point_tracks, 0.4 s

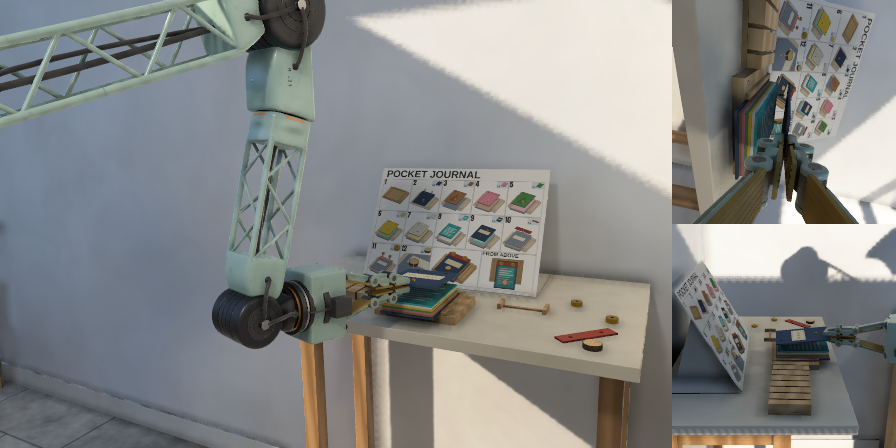R 118 119 1129, 76 -8 64, 0 -99 -12, 3. Base. Camera 423, -4 -98 -19
0: (349.5, 293.8, 1.052)
1: (395.4, 289.8, 1.131)
2: (395.5, 278.3, 1.128)
base: (0.000, 0.000, 0.000)

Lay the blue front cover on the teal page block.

0: (349.1, 298.0, 1.053)
1: (395.1, 292.0, 1.131)
2: (395.1, 282.0, 1.128)
